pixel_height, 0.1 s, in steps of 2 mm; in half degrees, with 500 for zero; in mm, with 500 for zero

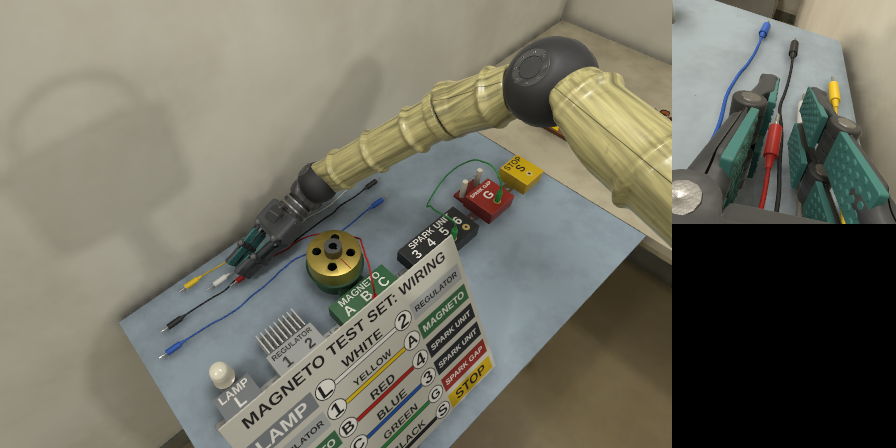R -247 799 492, -70 38 -60, -65 0 76, 20. Camera 1626, -5 81 59, 100 7 0

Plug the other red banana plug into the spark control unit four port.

R243266407500500500501
